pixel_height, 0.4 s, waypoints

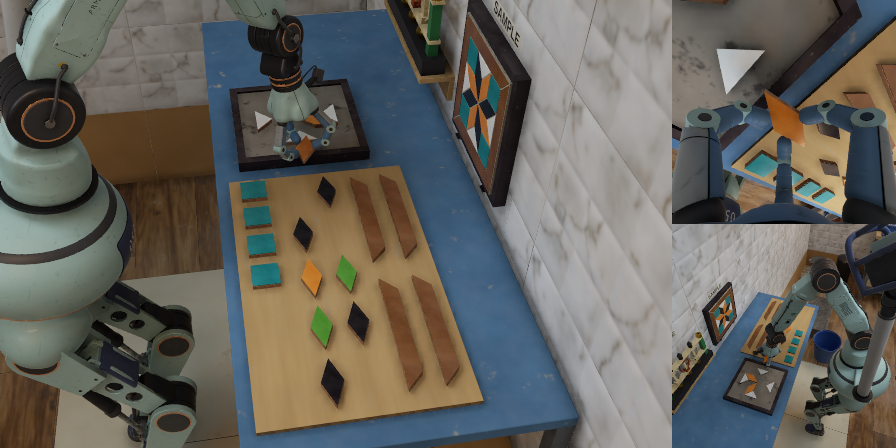R -56 949 1210, 17 98 -3, 44 -10 -89, 35, tips 0 -25 132, 24 13 133, -21 12 132. Base. Camera 1003, 1 69 73, 100 -1 0

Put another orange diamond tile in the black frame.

R290126049501512497484t500501500i493497496m504501499 B500500500
